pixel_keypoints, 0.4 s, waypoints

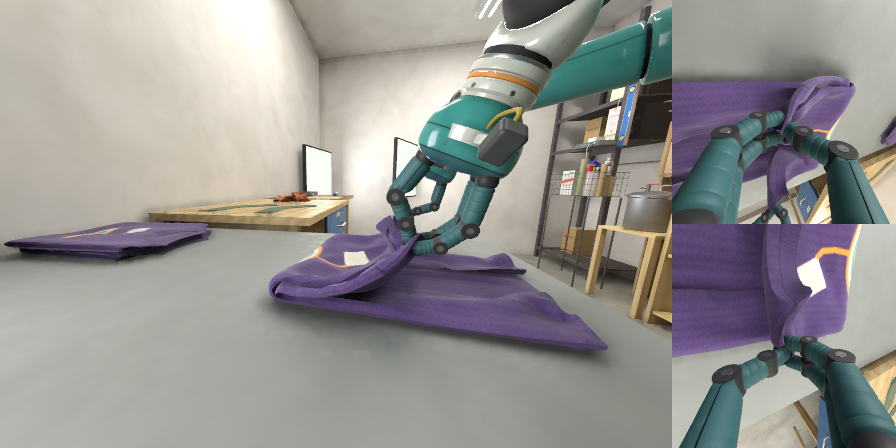R 156 -22 491, -42 87 24, -88 -46 13, 0, tips 0 -2 140, 12 6 145, -12 7 144. L 94 16 266, -31 84 44, -91 -40 13, 0, tips 0 5 142, 12 -7 144, -12 -7 144. Base. Head -28 10. Camera 167, 0 -98 -17

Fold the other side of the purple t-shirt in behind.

R616419489580491494573482491t500520487i500481489m500480490 L668386467580519490595532495t500476485i500521489m500520490 B500500500 E501500
